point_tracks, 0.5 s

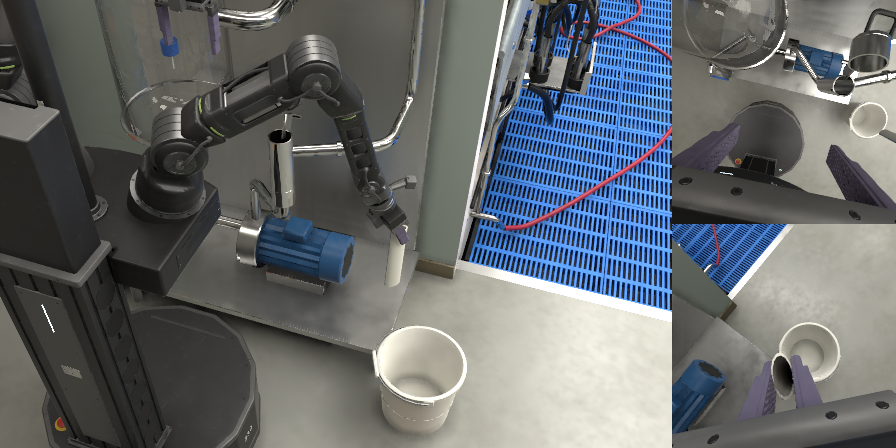R 159 28 1732, 34 51 79, 50 61 -62, 20. L -333 -417 1612, -1 72 69, 95 23 -23, 110. Camera 1947, 1 -72 -69
0: (385.2, 208.6, 1.637)
1: (394.6, 229.3, 1.744)
2: (403.6, 239.3, 1.719)
10: (183.4, -7.1, 1.529)
11: (216.4, 47.1, 1.598)
12: (165.7, 37.5, 1.627)

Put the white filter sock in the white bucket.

0: (395.4, 240.5, 1.673)
1: (410.3, 264.2, 1.766)
2: (413.5, 273.2, 1.744)
10: (183.4, -7.1, 1.530)
11: (216.4, 47.1, 1.598)
12: (165.8, 37.5, 1.628)
